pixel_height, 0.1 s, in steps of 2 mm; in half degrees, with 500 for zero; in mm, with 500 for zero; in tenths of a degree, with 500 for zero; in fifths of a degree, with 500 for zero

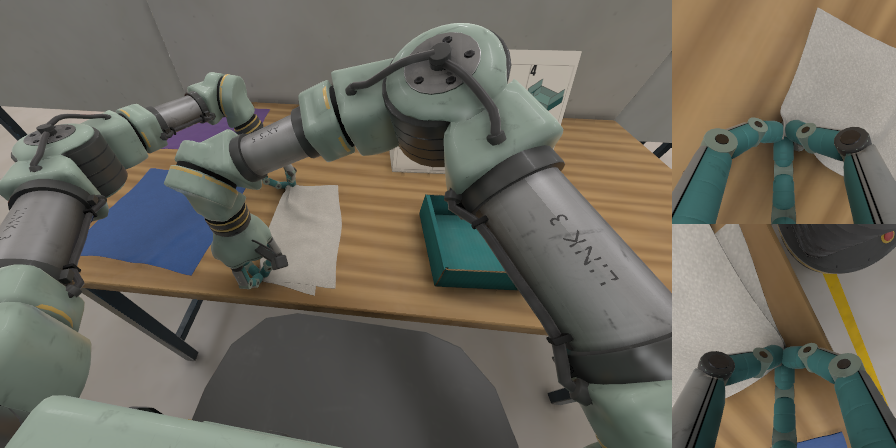R -147 450 264, 6 100 -1, -91 5 -41, 0, tips 0 -9 144, 5 3 143, -6 4 143. L -122 451 538, 42 91 -4, 73 -36 -57, 2, tips 0 10 145, 7 -4 144, -8 -5 144. Base. Head 9 49. Camera 1273, 0 75 66, 100 0 0

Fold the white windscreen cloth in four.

R258273411500500499500t500509495i489493492m512492491 L288181411500500500498t500489494i487508490m512508492 B500500500 E501500
